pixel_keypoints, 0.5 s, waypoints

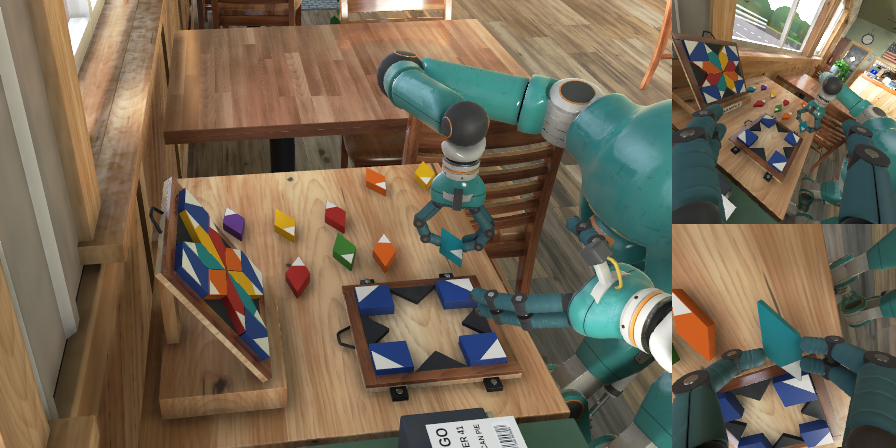R 202 38 1314, 0 84 55, 99 9 -14, 33, tips 0 -27 130, 12 23 131, -12 23 131. L 222 46 852, -50 -29 82, 77 -58 26, 126, tips 0 75 145, 12 -74 147, -12 -74 147. Base. Camera 801, 1 -84 -55

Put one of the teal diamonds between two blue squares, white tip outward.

R631515400615616394631602416t500505498i500495498m500495498 L778619500 B500500500
